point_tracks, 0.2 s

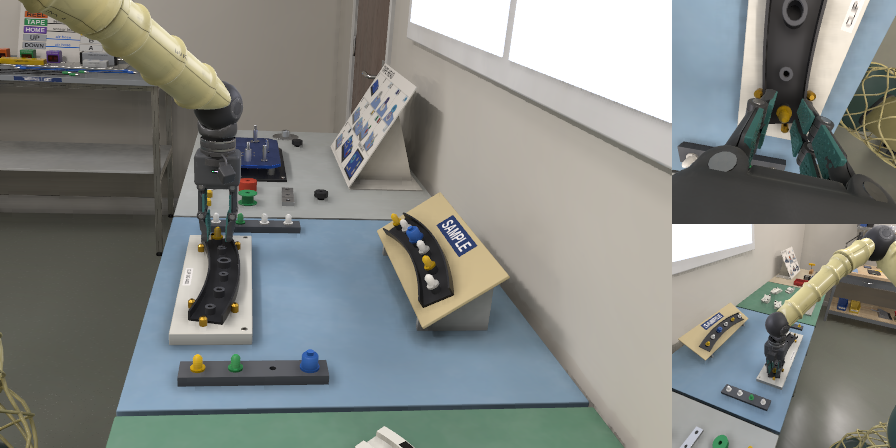R -221 7 1313, -6 94 34, -100 -3 -8, 30. Camera 1391, 6 -94 -35
0: (217.0, 165.0, 1.273)
1: (230.5, 227.3, 1.316)
2: (203.3, 226.4, 1.311)

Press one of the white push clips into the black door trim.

0: (217.1, 159.6, 1.270)
1: (230.7, 222.3, 1.313)
2: (203.4, 221.4, 1.309)
